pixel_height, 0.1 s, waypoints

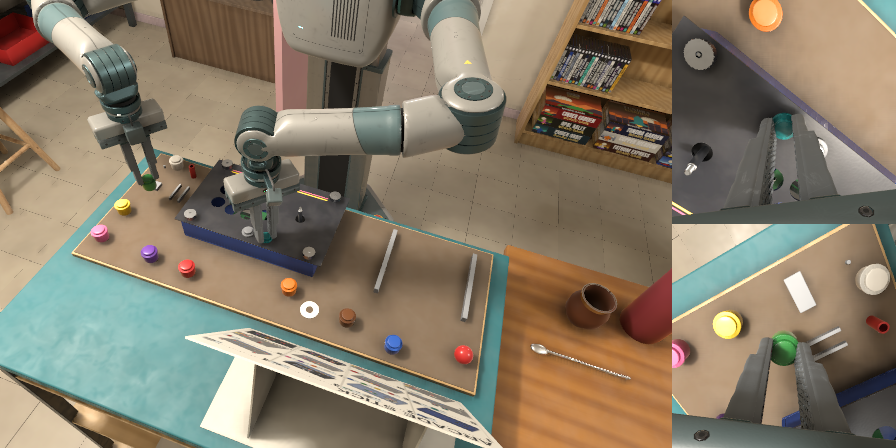R -358 725 709, 0 100 0, 82 0 58, 23. L -86 740 575, 0 100 -1, -87 0 -49, 17. Base. Camera 825, 6 77 63, 100 -8 0

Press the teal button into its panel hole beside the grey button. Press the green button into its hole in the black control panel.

R145174100499500501477 L265232088500501500483 B500500500
